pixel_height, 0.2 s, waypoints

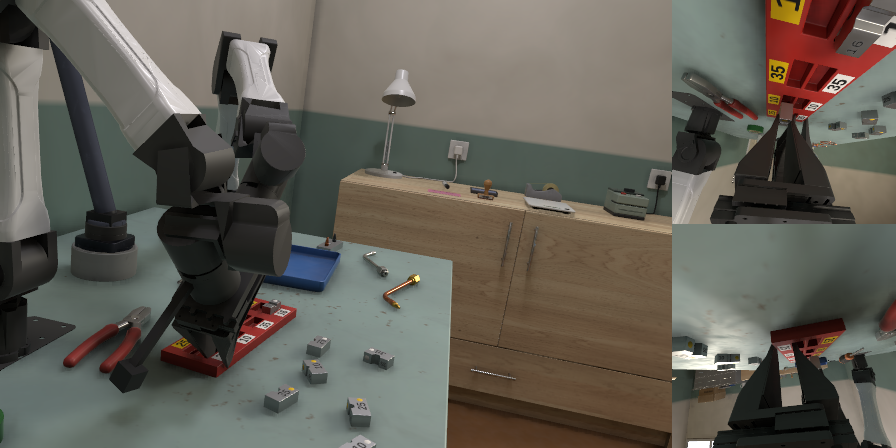R -97 309 627, 21 76 61, -94 -1 33, 20. L -107 278 713, -22 76 -61, 94 0 -35, 13. Camera 326, 3 21 98, 99 -13 0

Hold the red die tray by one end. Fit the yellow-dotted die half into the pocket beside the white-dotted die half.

R217355017500500500490 L233286069498500494490
